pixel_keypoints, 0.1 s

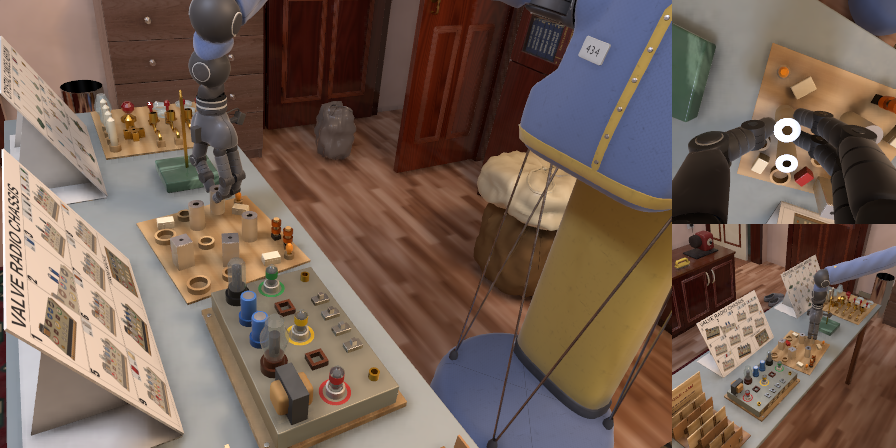R -260 -79 1125, -8 83 55, 76 41 -50, 20, tips 0 -21 176, 15 21 178, -15 22 178. Base. Camera 651, 8 -83 -55

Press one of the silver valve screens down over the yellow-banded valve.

R378354479377430477385436483t500529486i500477490m500476490 B500500500
